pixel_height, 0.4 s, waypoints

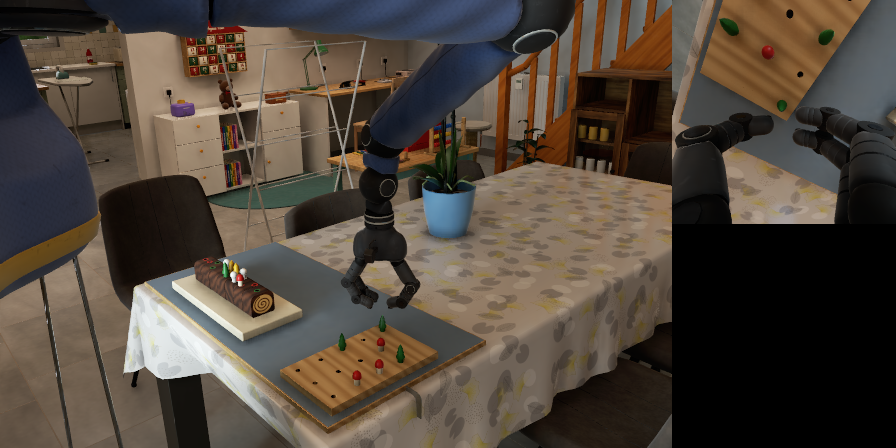R 70 584 1124, 0 100 0, -92 0 39, 23, tips 0 -24 159, 15 22 160, -15 22 160. Camera 670, -1 34 94, 100 4 0

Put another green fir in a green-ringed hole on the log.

R382324038501500500501t500499500i500500500m500500500
